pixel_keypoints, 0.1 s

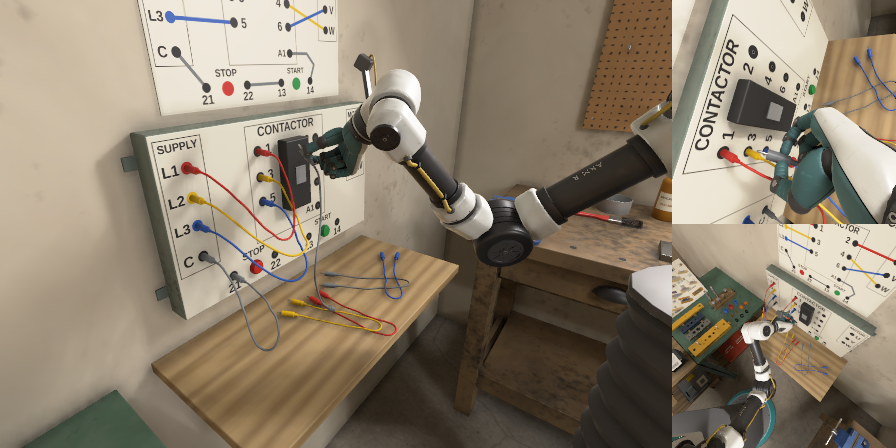R -61 -124 710, -92 33 21, 28 20 94, 1, tips 18 34 107, 21 55 108, 6 45 63, -11 43 55, -22 42 51. Base. Camera 549, -2 -91 -41

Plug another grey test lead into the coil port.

R538372564485411571487414561t502511495i500490495m500500500r500500500l500500500 B500500500
